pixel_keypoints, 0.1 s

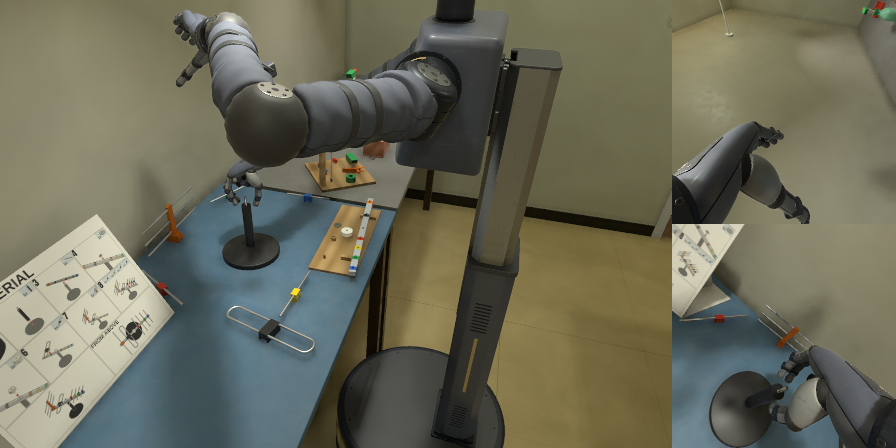R -233 -60 1229, 0 83 55, -98 -12 18, 37, tips 15 21 124, 24 73 125, 6 73 125, -10 41 66, -21 39 60. L -300 -330 951, -71 31 63, -2 88 -47, 96, tips 15 12 123, 21 -106 124, 4 -106 125, -13 -107 122, -28 -104 102. Camera 792, 0 -84 -55

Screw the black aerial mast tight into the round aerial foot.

R405411508419475509401471507t500504500i500496500m500497500r500500500l500500500 L384202500i500500500m500500500
